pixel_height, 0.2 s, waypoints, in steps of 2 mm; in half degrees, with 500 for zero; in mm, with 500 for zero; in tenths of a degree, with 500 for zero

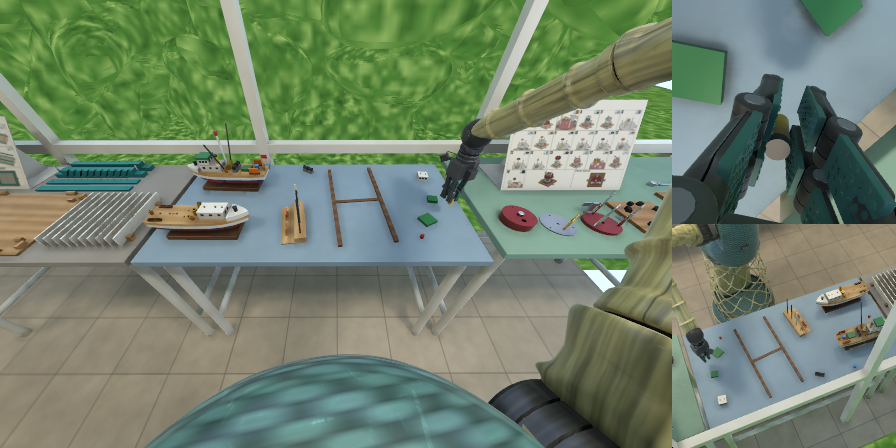R 427 516 673, 0 100 1, 92 0 39, 15. Base. Camera 1408, 0 71 71, 100 0 0

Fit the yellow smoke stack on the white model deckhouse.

R448184469499486500485 B500500500
